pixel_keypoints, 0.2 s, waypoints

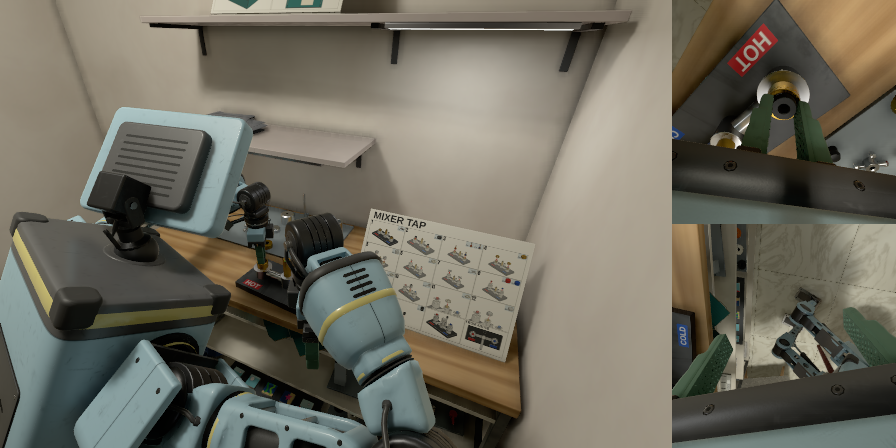R -36 202 583, -2 86 51, -4 50 -86, 110. L -233 104 991, -2 86 51, -9 -51 86, 24. Base. Camera 687, 1 -86 -51

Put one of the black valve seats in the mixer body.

R478587500 L421499501426540506424556495
